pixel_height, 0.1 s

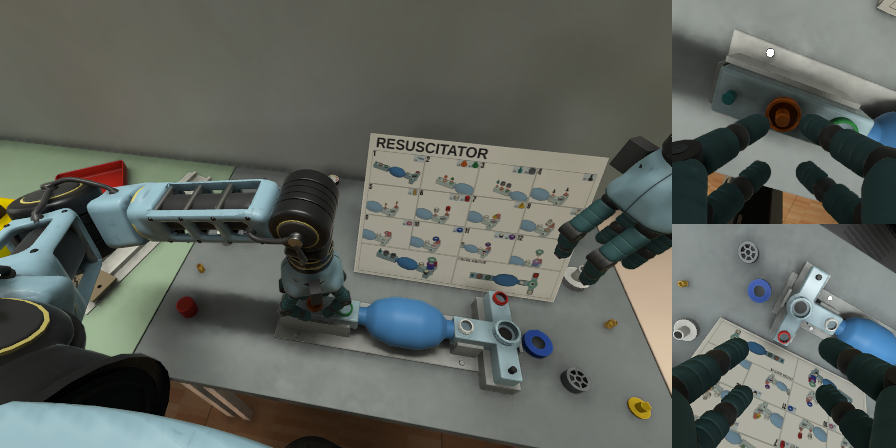R 300 307 209, 0 100 0, -94 0 -33, 45, tips 19 -31 132, 19 31 131, -19 31 131, -19 -31 131. L -33 482 234, 0 100 0, 98 0 17, 19, tips 19 17 131, 19 -17 131, -19 -17 131, -19 17 130. Base. Camera 584, 0 77 64, 100 0 0

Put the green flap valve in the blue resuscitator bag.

R599253277500500500501t500500500i500501500m500501500r500499500 L311276113500500500502t500500500i500499500m500498500r500502500 B500500500
